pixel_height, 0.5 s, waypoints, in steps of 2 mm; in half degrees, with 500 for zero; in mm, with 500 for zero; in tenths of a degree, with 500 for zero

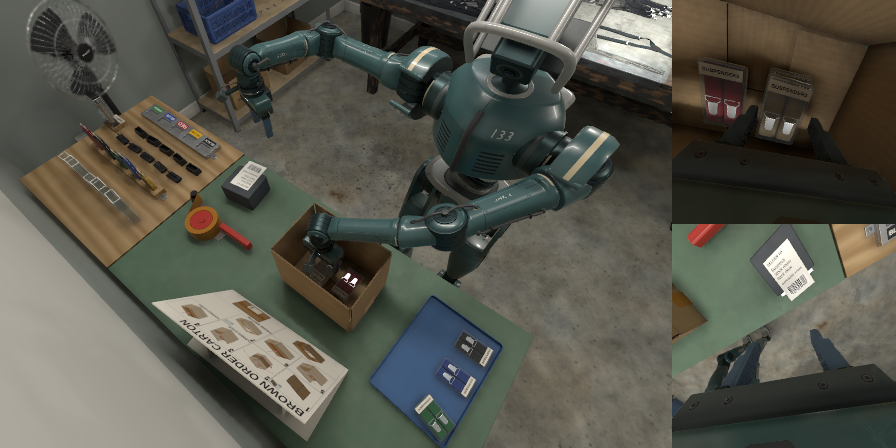R -243 693 780, 0 100 0, -58 0 82, 71. L -61 925 430, 0 100 0, -79 0 61, 70. Base. Camera 1830, -3 85 52, 100 3 0

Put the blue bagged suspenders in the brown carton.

L321236536499494500500 B500500500
